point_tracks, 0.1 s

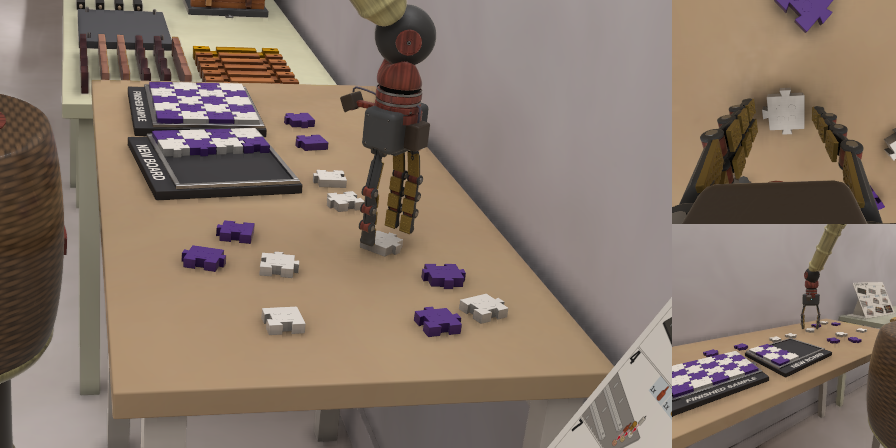R 70 1 1615, -8 92 39, -60 27 -76, 67. Base. Camera 659, 9 -92 -39
0: (392.3, 144.9, 1.568)
1: (400.6, 215.6, 1.648)
2: (366.2, 231.8, 1.582)
base: (0.000, 0.000, 0.000)

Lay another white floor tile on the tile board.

0: (392.1, 148.7, 1.572)
1: (400.3, 219.0, 1.651)
2: (366.0, 235.3, 1.585)
